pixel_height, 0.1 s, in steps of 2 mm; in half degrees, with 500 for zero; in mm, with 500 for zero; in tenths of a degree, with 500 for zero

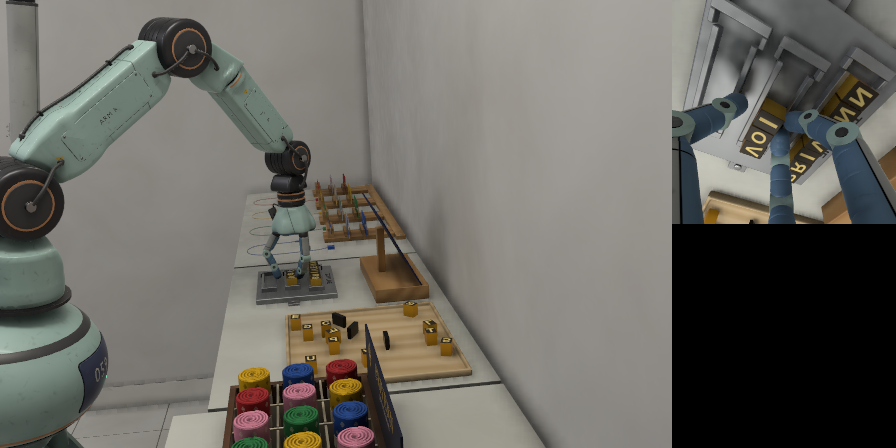R -116 490 1478, 1 100 -2, 100 0 5, 27, tips 0 -43 147, 7 4 146, -12 2 147. Base. Camera 1326, -2 25 97, 100 6 0

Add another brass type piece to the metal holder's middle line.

R296271418500500500499t500500502i499499500m500499499 B500500500
